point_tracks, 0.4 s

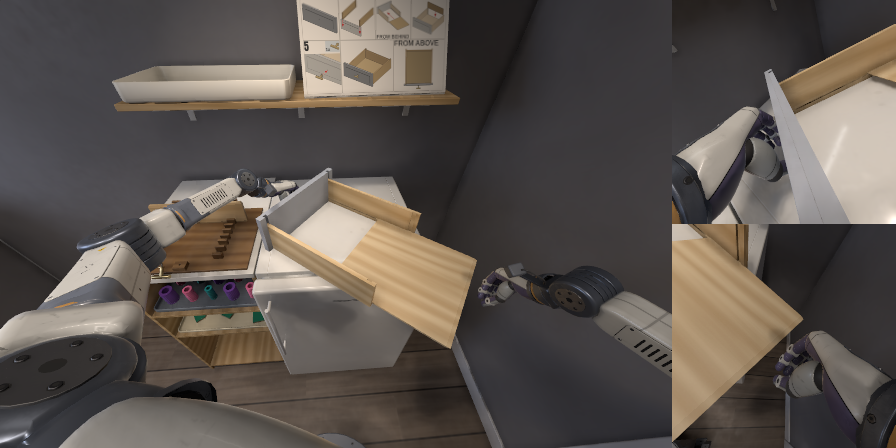R 393 197 605, -28 74 61, 26 -56 79, 5, tips 15 37 125, 21 57 125, 4 57 125, -13 58 122, -27 60 109. L -141 -67 841, 36 65 67, -55 73 -41, 26, tips 15 -26 124, 21 -67 125, 4 -68 125, -13 -68 122, -27 -70 109. Base. Head 22 43. Camera 574, 0 -73 -68
0: (519.5, 269.9, 0.531)
1: (485.4, 301.7, 0.595)
2: (482.9, 294.0, 0.615)
3: (0.015, 0.037, 0.125)
4: (0.021, 0.057, 0.125)
5: (0.004, 0.057, 0.125)
6: (-0.013, 0.058, 0.122)
7: (-0.027, 0.060, 0.109)
10: (279.7, 179.4, 0.760)
11: (292.7, 209.3, 0.831)
12: (300.5, 200.5, 0.850)
13: (0.015, -0.026, 0.124)
14: (0.021, -0.067, 0.125)
15: (0.004, -0.068, 0.125)
16: (-0.013, -0.068, 0.122)
17: (-0.027, -0.070, 0.109)
base: (0.000, 0.000, 0.000)
head: (0.382, 0.749)

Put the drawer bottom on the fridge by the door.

0: (511.2, 274.4, 0.520)
1: (484.8, 303.4, 0.596)
2: (481.7, 294.4, 0.614)
3: (0.015, 0.036, 0.125)
10: (279.8, 179.5, 0.759)
11: (292.8, 209.4, 0.831)
12: (300.6, 200.5, 0.850)
